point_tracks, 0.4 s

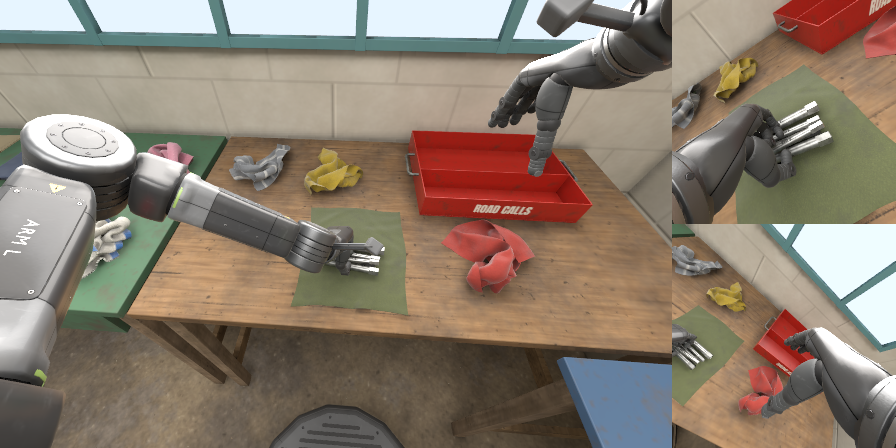R 253 -117 392, 0 66 76, -3 -75 66, 96, tips 15 -12 123, 21 106 124, 4 106 125, -13 107 122, -28 104 102. L 31 88 660, 22 67 71, -17 74 -65, 11, tips 17 -29 106, 17 -65 108, 6 -43 74, -10 -41 64, -22 -40 58. Base. Head 4 46. Camera 1372, 0 -66 -75
0: (568.4, 42.2, 0.301)
1: (535.2, 165.3, 0.354)
2: (497.4, 118.8, 0.430)
3: (0.015, -0.012, 0.123)
4: (0.021, 0.106, 0.124)
5: (0.004, 0.106, 0.125)
6: (-0.013, 0.107, 0.122)
7: (-0.028, 0.104, 0.102)
10: (337.5, 226.9, 0.575)
11: (347.3, 265.6, 0.650)
12: (349.0, 254.9, 0.670)
13: (0.017, -0.029, 0.106)
14: (0.017, -0.065, 0.108)
15: (0.006, -0.043, 0.074)
16: (-0.010, -0.041, 0.064)
17: (-0.022, -0.040, 0.058)
base: (0.000, 0.000, 0.000)
head: (0.070, 0.804)

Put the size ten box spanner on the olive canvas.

0: (568.4, 42.4, 0.301)
1: (535.1, 165.4, 0.354)
2: (497.4, 119.0, 0.430)
10: (337.4, 225.7, 0.572)
11: (347.3, 264.7, 0.647)
12: (349.0, 254.0, 0.667)
13: (0.017, -0.028, 0.107)
16: (-0.010, -0.040, 0.066)
17: (-0.021, -0.039, 0.059)
head: (0.072, 0.804)
